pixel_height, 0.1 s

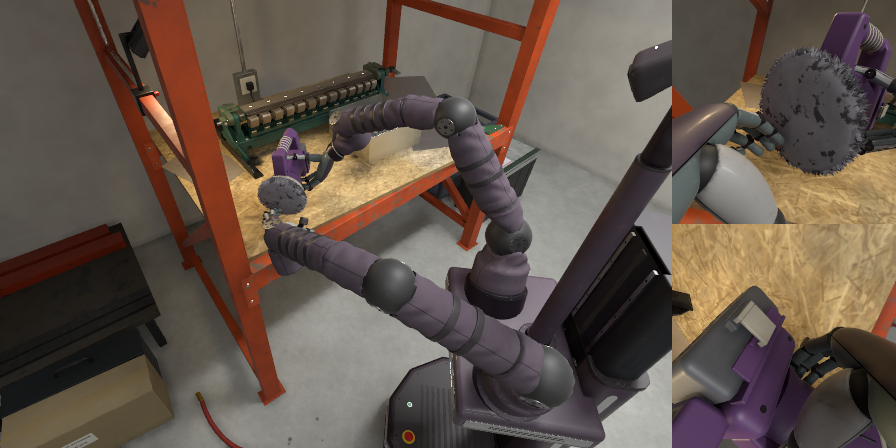R -156 733 1055, -99 8 -8, 8 100 5, 83, tips 10 -6 141, 21 90 140, 5 94 140, -11 97 136, -28 92 121. L -136 809 875, 36 55 76, 83 18 -53, 114, tips 15 24 137, 19 -109 141, 4 -109 140, -13 -110 136, -28 -111 118. Camera 922, -1 68 73, 100 1 0

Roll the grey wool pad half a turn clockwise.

R290168191499500500485t498531501i500477497m499485498r500492500l500495500 L300220118500501500500i502499500
